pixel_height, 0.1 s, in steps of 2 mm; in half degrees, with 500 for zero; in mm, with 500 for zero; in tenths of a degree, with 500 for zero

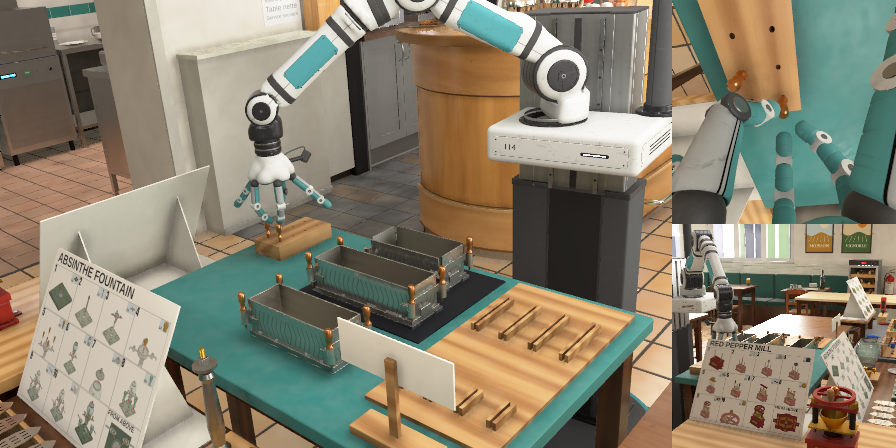R -187 555 1494, 0 100 0, -28 0 -96, 24, tips 0 -20 147, 113 -37 129, 12 16 146, -12 16 147, -113 -37 129. Base. Camera 1497, -3 37 93, 100 9 0

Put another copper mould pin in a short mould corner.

R276220464500500500496t500503500i500500500m498498500r502498500l501500500 B500500500
